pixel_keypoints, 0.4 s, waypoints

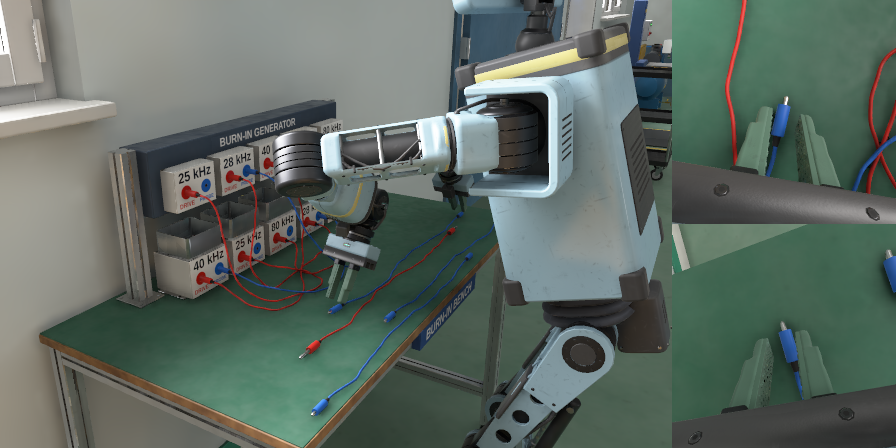R 372 -54 1827, 31 67 67, 80 20 -57, 22. L 3 150 1279, -31 95 -6, -77 -22 60, 22. Base. Camera 624, 0 -94 -35

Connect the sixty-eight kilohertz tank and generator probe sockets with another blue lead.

R615441502615481502627485504 L519539504493614506508624505 B500500500
